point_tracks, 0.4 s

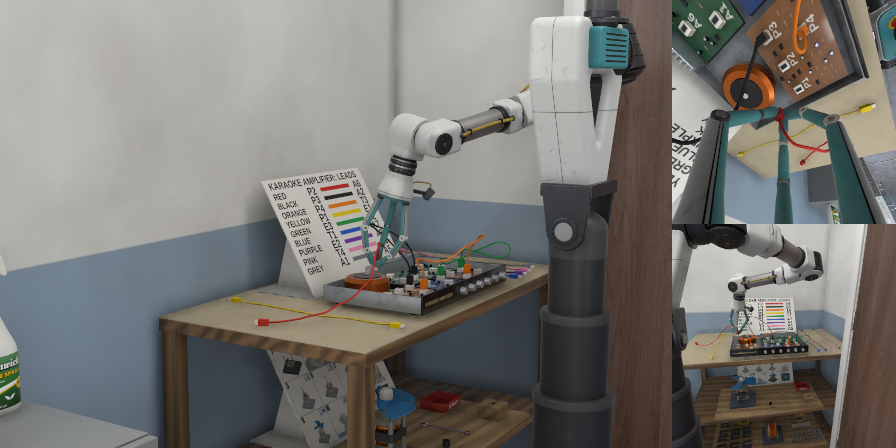R 89 83 2176, -25 95 16, -13 13 -98, 3, tips 0 -16 198, 3 1 198, -4 1 198. Base. Camera 1345, 0 -99 -15
0: (390.0, 208.3, 2.156)
1: (376.0, 259.8, 2.187)
2: (375.1, 261.6, 2.165)
3: (0.000, -0.016, 0.198)
4: (0.003, 0.001, 0.198)
5: (-0.004, 0.001, 0.198)
base: (0.000, 0.000, 0.000)

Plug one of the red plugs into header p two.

0: (404.3, 216.6, 2.188)
1: (399.0, 269.1, 2.223)
2: (388.3, 269.9, 2.180)
3: (0.000, 0.006, 0.190)
4: (-0.025, -0.014, 0.183)
5: (0.025, -0.015, 0.182)
